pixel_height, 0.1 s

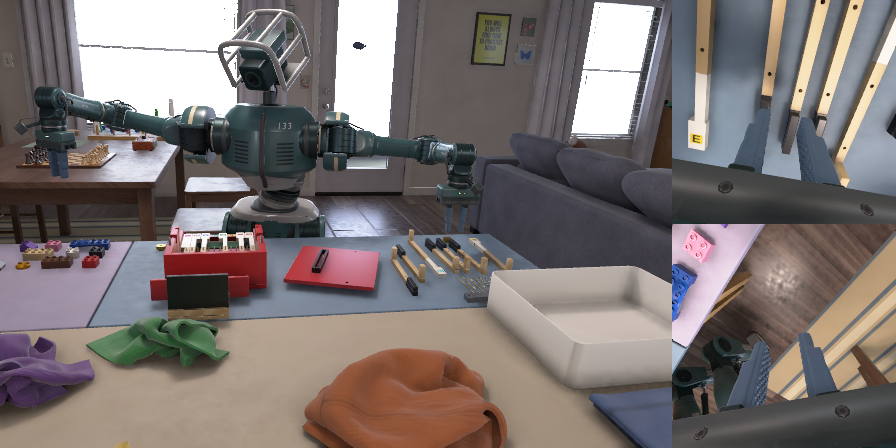R -776 331 1435, 0 100 0, -89 0 47, 28. L 356 429 1384, 0 100 -1, -99 0 -14, 27. Base. Camera 507, 1 30 95, 100 -4 0

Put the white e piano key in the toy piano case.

R059172176 L472228071500501500500 B500500500
